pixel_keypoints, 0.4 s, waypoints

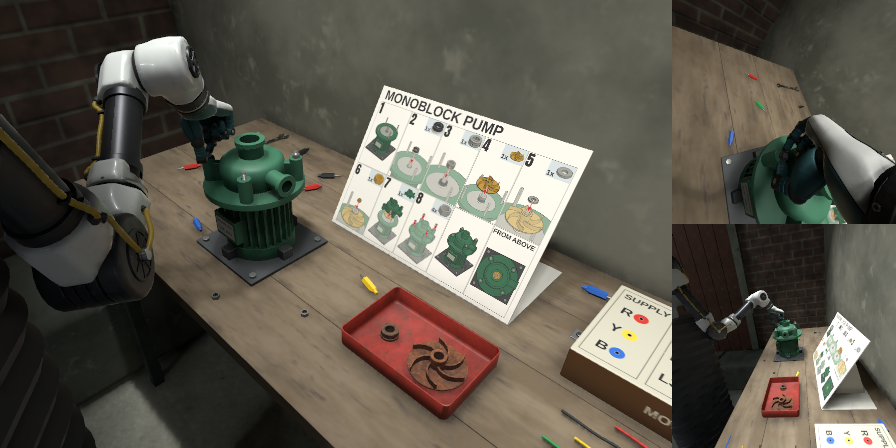R -229 -120 884, 10 82 56, 2 -56 83, 8, tips 18 31 106, 18 63 109, 7 44 65, -10 42 58, -22 41 53. Base. Camera 592, -1 -82 -57

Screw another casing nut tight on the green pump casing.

R356304501377402507370397495t500505500i501495499m499500510r500499508l501498506 B500500500
